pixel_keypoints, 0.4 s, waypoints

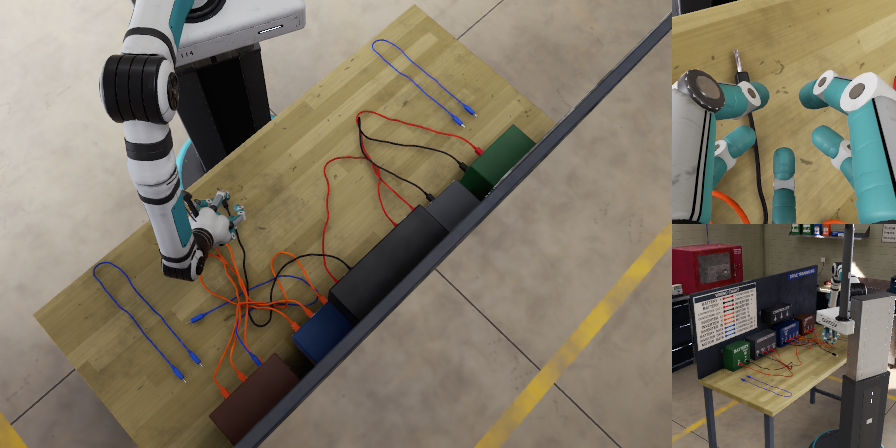R -278 -37 1319, 16 -47 87, 86 50 11, 46, tips 0 -31 147, 30 -9 147, 18 25 147, -18 25 147, -29 -10 147. Base. Camera 1351, 4 -31 -95

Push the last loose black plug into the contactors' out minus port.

R379495522366461517395465525t500500500i500500500m500500500r499500500l499500500 B500500500
